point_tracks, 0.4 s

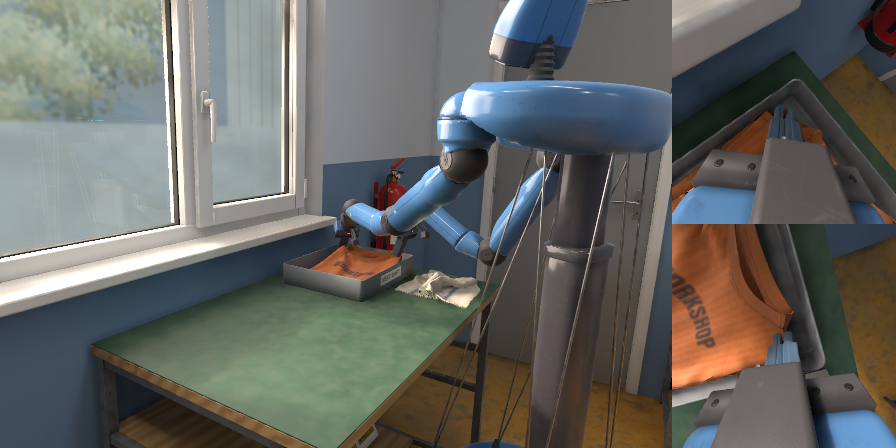R 235 110 1826, -30 86 41, 65 -13 75, 3. L 26 80 1937, -17 60 78, 98 2 20, 4. Base. Camera 546, 2 -98 -20
0: (407.2, 224.7, 1.777)
1: (394.3, 252.1, 1.817)
2: (397.6, 251.0, 1.835)
10: (346.8, 224.9, 1.844)
11: (344.1, 242.5, 1.939)
12: (338.4, 242.5, 1.935)
base: (0.000, 0.000, 0.000)

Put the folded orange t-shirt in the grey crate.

0: (405.0, 232.7, 1.796)
1: (394.9, 260.8, 1.834)
2: (397.8, 259.7, 1.849)
10: (348.0, 234.3, 1.856)
11: (344.6, 250.4, 1.954)
12: (339.9, 250.4, 1.950)
